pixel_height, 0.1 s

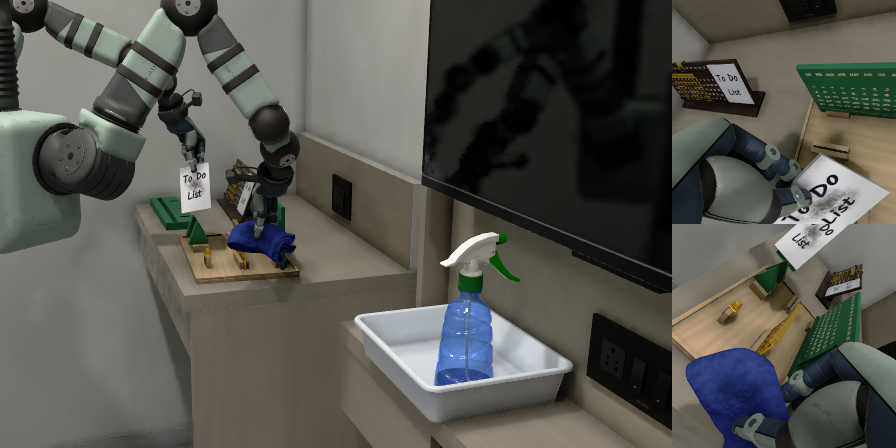R -133 390 1435, -3 100 -1, -24 0 97, 8, tips 26 19 105, 18 42 105, 3 36 105, -10 38 102. L -301 318 1682, 12 93 -34, -34 -28 -90, 0, tips 13 -33 105, 21 -43 106, 5 -45 105, -8 -35 47. Base. Camera 507, 1 25 97, 100 -2 0

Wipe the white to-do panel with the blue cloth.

R261229117500500500492t489524493i498485494m501496497r500500500 L186177169486473504501t501489496i498506498m500504498r500500500 B500500500
